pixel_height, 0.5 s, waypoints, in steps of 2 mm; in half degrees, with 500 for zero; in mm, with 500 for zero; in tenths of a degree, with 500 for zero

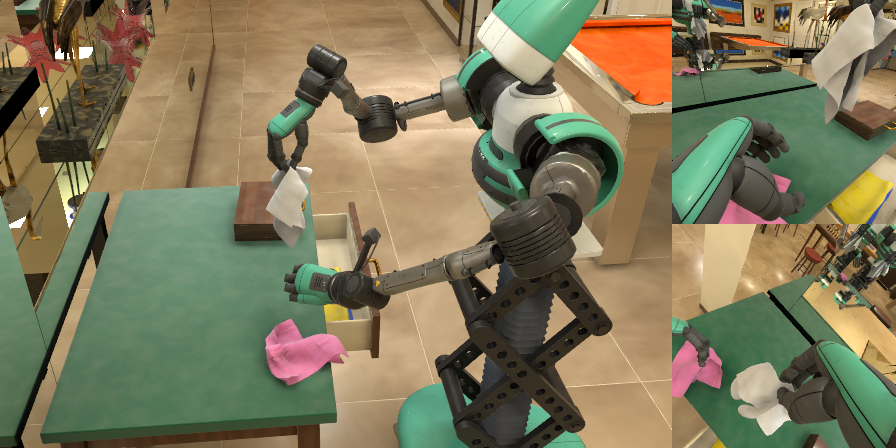R -89 653 1270, 10 99 -4, -91 7 -41, 0, tips 13 49 120, 18 59 126, 3 57 125, -12 51 121, -28 53 109. L -39 840 1121, 2 70 71, 96 18 -20, 51, tips 15 -14 125, 21 -80 125, 4 -80 125, -13 -81 122, -27 -83 109. Base. Camera 1806, 0 53 85, 100 0 0

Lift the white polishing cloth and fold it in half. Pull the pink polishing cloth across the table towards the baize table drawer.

R292167583499518501500t506523487i501477490m501490496r500501500l500500500 L303284490531493478499t500500500i500499500m500501500r500501500l500501500 B500500500
